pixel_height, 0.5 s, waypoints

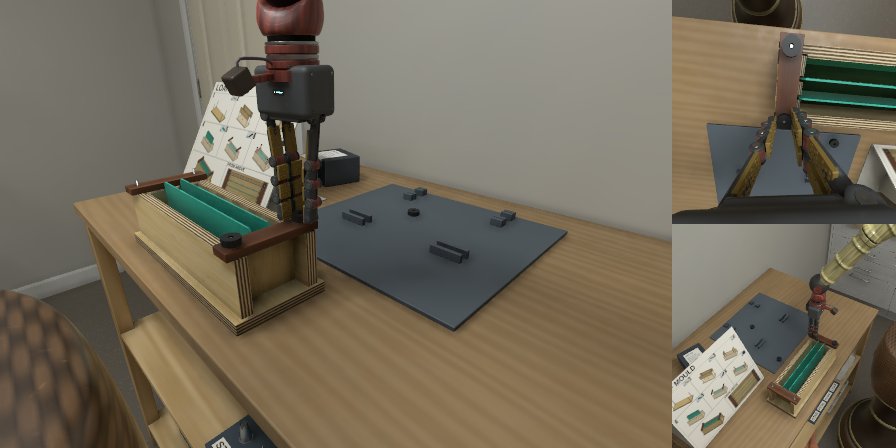R -51 186 491, 0 100 0, -77 0 63, 24. Base. Camera 325, -1 40 92, 100 1 0

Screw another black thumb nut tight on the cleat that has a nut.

R299204139500587500476 B500500500
